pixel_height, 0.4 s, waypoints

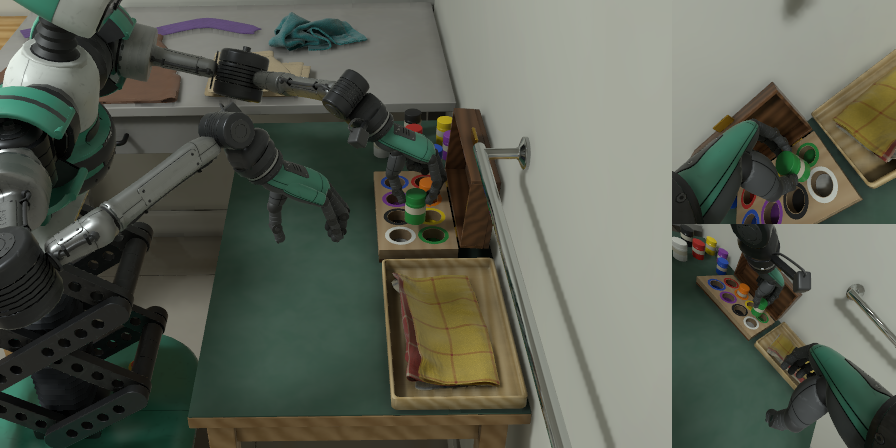R -60 736 1028, 0 100 -1, 97 0 26, 63, tips 15 8 124, 21 86 125, 4 86 125, -13 87 122, -27 89 109. L 124 796 1209, 8 100 0, -100 8 3, 29, tips 15 -24 124, 24 -68 125, 6 -67 126, -10 -43 56, -22 -42 51. Base. Camera 898, -1 58 82, 100 2 0

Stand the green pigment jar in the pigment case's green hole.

R304229163500500500501t500500500i500500500m500500500r500501500l500500500 L432205092500497498486t501482495i499508498m500509497r500500500l500500500 B500500500
